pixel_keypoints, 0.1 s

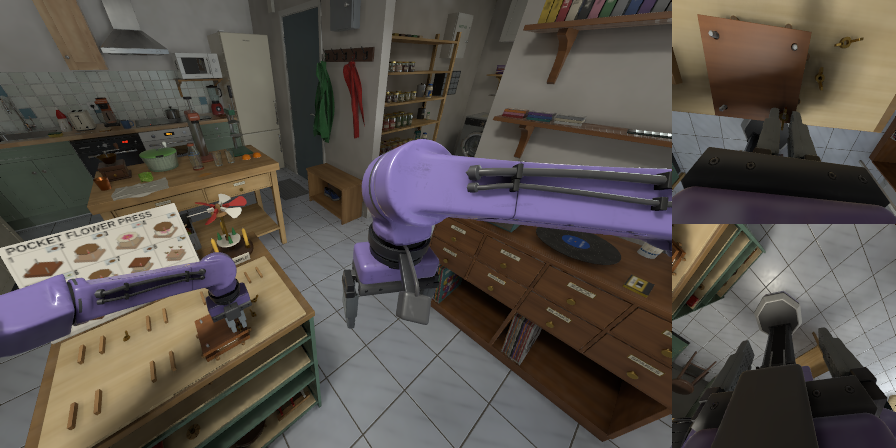R 73 133 353, 0 82 57, 99 -8 12, 94. L -275 279 650, 0 83 56, 84 -31 45, 16. Camera 1537, 0 -82 -57

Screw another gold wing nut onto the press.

R558540499510635500582622499 L390602493
